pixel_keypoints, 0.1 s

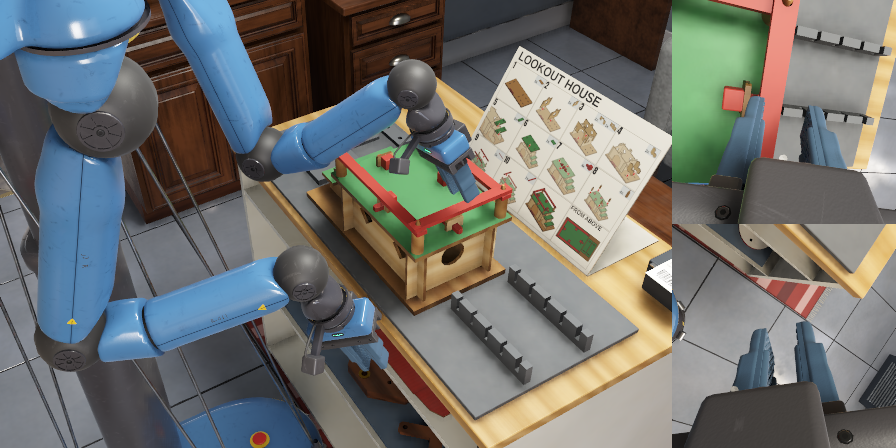R 56 205 1181, 46 62 63, 87 -20 -45, 20. L 214 -60 1303, 44 68 59, 46 39 -80, 30. Base. Camera 1063, -5 -76 -65

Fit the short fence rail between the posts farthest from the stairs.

R499634500 L606345472656434457624409485 B500500500
